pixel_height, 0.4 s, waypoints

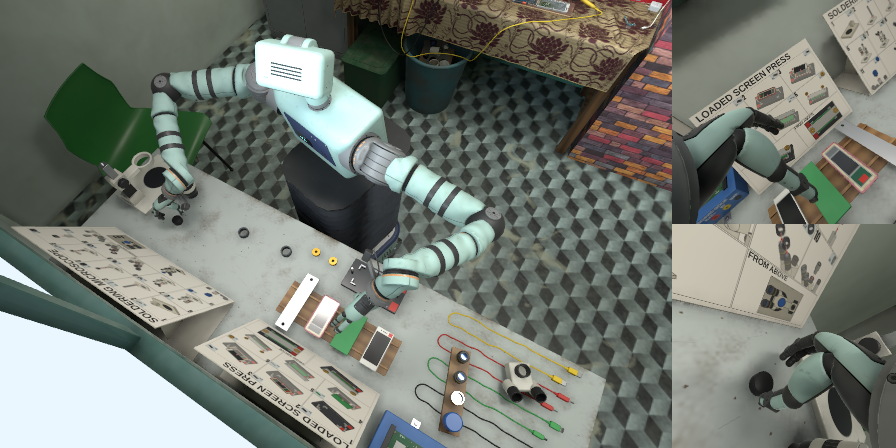R -621 1104 627, 0 100 0, -98 0 -19, 52, tips 13 7 105, 18 72 105, 3 72 105. L -21 930 244, -25 95 19, 65 2 76, 81, tips 13 10 103, 18 -89 104, 3 -90 105. Base. Camera 1159, -5 89 46, 100 5 0

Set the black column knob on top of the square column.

R175219016500500500499t500500499i500500500m500500500 L347310229 B500500500
